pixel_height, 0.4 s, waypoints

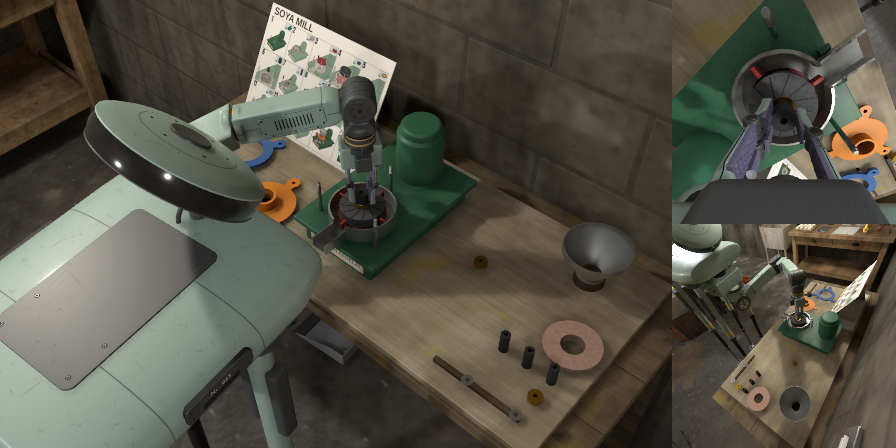R -1 1123 1168, 0 100 0, -99 0 -14, 27. Base. Camera 1285, -4 72 69, 100 5 0

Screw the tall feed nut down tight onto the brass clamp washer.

R360192161500610500473 B500500500
